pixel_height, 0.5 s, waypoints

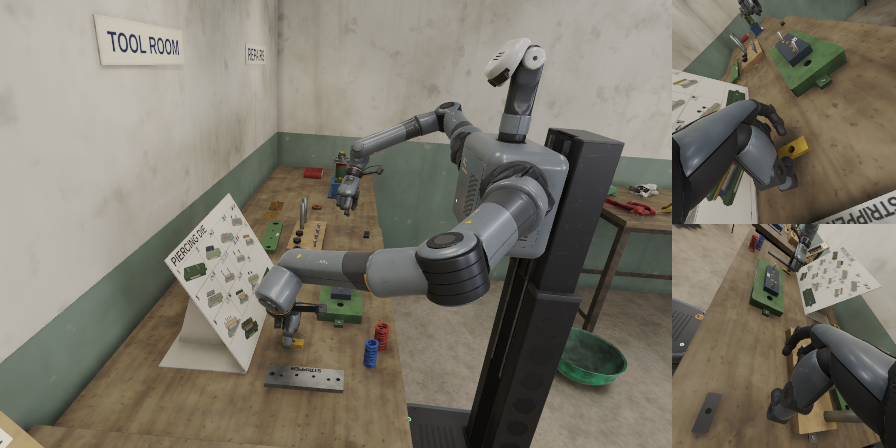R 82 522 1396, 1 100 2, -45 2 -89, 34, tips 17 12 112, 27 81 113, 6 44 75, -13 40 67. L -72 614 765, 0 100 0, 0 0 -100, 19, tips 17 -22 108, 26 -71 109, 6 -44 75, -13 -40 67. Base. Camera 633, 2 38 92, 100 -6 0

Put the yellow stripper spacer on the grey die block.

R348211111500500500501t500500500i500501501m500500500r500500499 L290344000500500500501t500500500i500500500m500500500r500500500 B500500500
